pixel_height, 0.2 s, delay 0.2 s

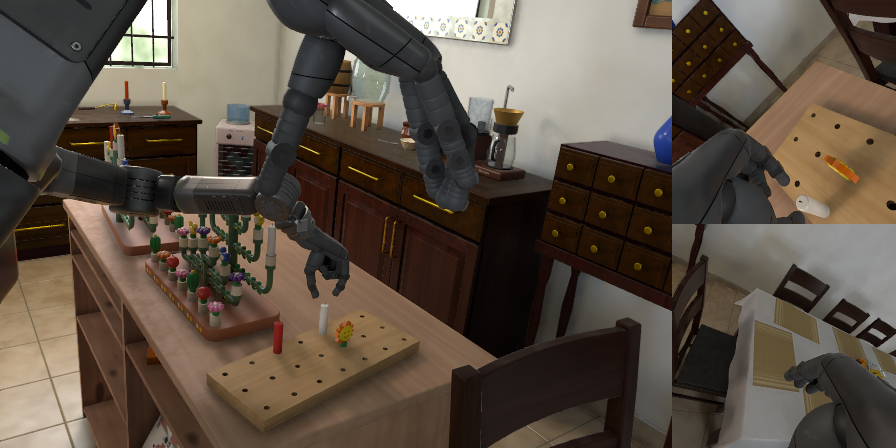R 23 103 378, 0 100 0, 98 0 17, 96, tips 15 -12 123, 21 106 124, 4 106 125, -13 107 122, -28 104 102. L 23 516 1050, 0 100 0, -93 0 -37, 15, tips 15 -25 124, 15 -68 125, 6 -43 74, -10 -40 66, -21 -39 60. Base. Camera 637, 3 34 94, 100 -8 0

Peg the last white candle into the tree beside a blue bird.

R357180534500500500500 L325294111500500499499t500500500i500501500m500500500r500500500l500500500 B500500500
